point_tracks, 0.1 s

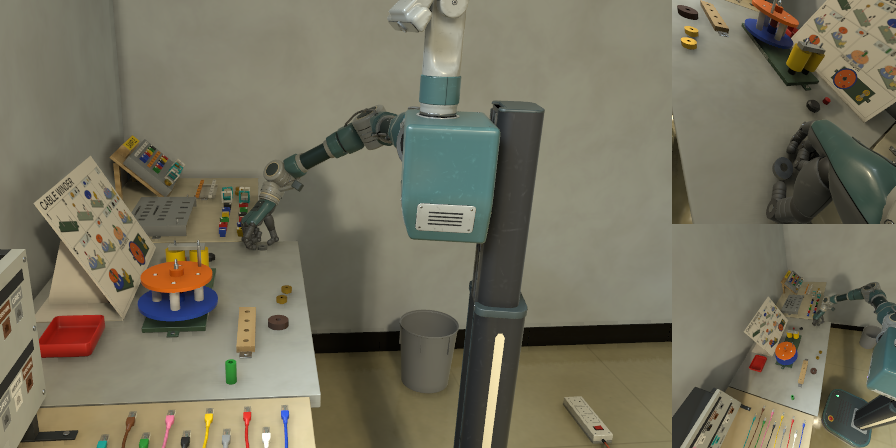R -208 71 1742, 10 98 18, -71 20 -67, 25, tips 16 19 106, 16 74 107, 6 44 75, -10 40 66, -21 39 60. Base. Camera 1456, 3 -95 -32
0: (255.7, 206.3, 1.719)
1: (267.4, 246.3, 1.757)
2: (254.8, 249.9, 1.726)
3: (0.016, 0.019, 0.106)
4: (0.016, 0.074, 0.107)
5: (0.006, 0.044, 0.075)
6: (-0.010, 0.040, 0.066)
7: (-0.021, 0.039, 0.060)
base: (0.000, 0.000, 0.000)

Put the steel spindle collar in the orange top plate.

0: (255.8, 207.8, 1.720)
1: (267.5, 247.7, 1.758)
2: (254.8, 251.4, 1.727)
3: (0.017, 0.020, 0.106)
4: (0.016, 0.075, 0.108)
